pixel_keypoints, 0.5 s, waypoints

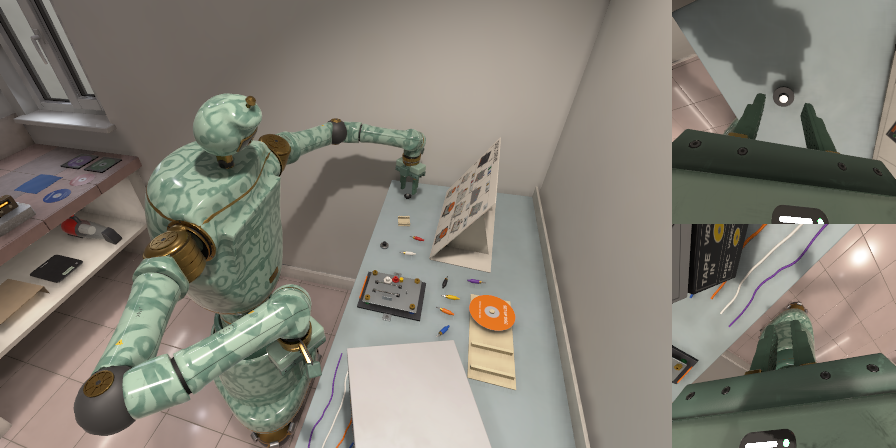R -73 314 768, 5 77 63, -74 45 -49, 18. L 293 -143 1434, 5 78 63, 66 44 -60, 46. Base. Camera 857, -5 -77 -63

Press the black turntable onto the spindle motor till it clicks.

R459667501472706500459723500 L572416513576460513565450513 B500500500
